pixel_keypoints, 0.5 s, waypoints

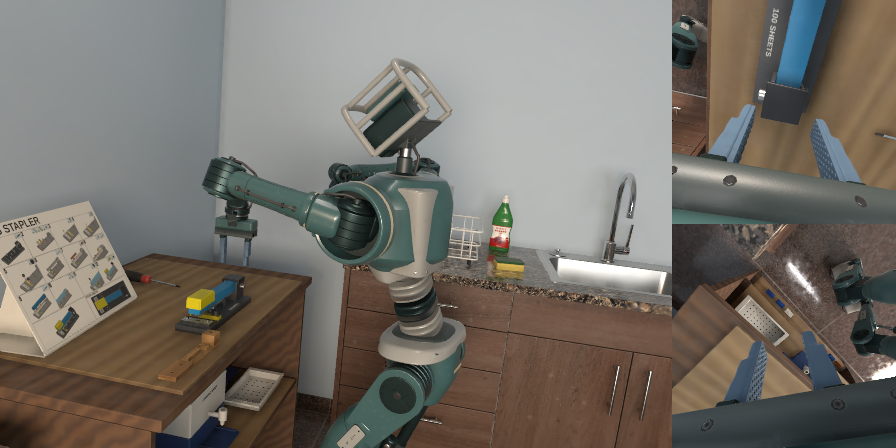R -8 44 1874, -10 98 18, 73 20 -65, 37. L -289 103 1662, -9 98 20, -97 -13 20, 57. Base. Camera 577, 9 -98 -19

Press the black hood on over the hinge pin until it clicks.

R500464500 L402476497386534497412540497 B500500500
